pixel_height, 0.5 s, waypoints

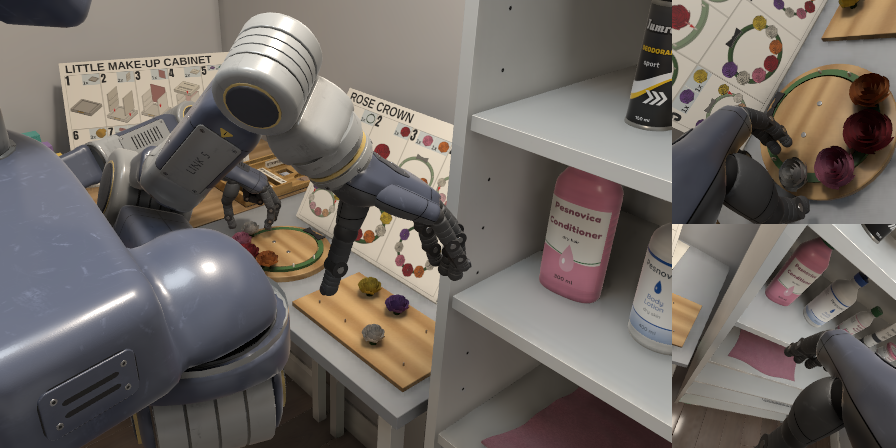R 50 341 536, 0 100 0, 92 0 39, 96, tips 15 -12 123, 21 106 124, 4 106 125, -13 107 122, -28 104 102. L -170 625 1164, 0 100 0, -100 0 -7, 55, tips 15 -11 125, 24 -81 125, 6 -81 126, -10 -40 59, -22 -40 54. Base. Camera 678, 0 48 88, 100 0 0

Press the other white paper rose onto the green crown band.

R386269337500499500500t500500500 L267218090500489500502t500500500i500498500m500498500r500500505l501501504 B500500500
